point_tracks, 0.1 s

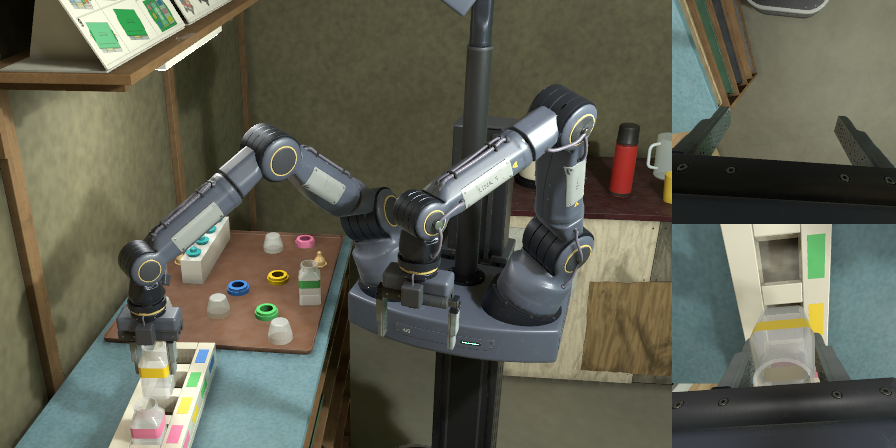R -344 273 1449, 2 91 42, 100 0 -4, 54. L 137 188 1295, 2 91 42, 93 14 -34, 110. Base. Camera 988, -1 -91 -41
0: (147.6, 311.6, 1.398)
1: (136.0, 365.4, 1.450)
2: (174.1, 365.8, 1.447)
10: (417.4, 271.2, 1.245)
11: (452.8, 340.5, 1.273)
12: (379.3, 326.1, 1.317)
base: (0.000, 0.000, 0.000)

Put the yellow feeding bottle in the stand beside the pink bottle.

0: (148.0, 318.5, 1.400)
1: (137.2, 372.1, 1.451)
2: (173.3, 372.5, 1.448)
10: (417.3, 270.8, 1.246)
11: (452.5, 340.2, 1.273)
12: (379.1, 325.8, 1.318)
base: (0.000, 0.000, 0.001)
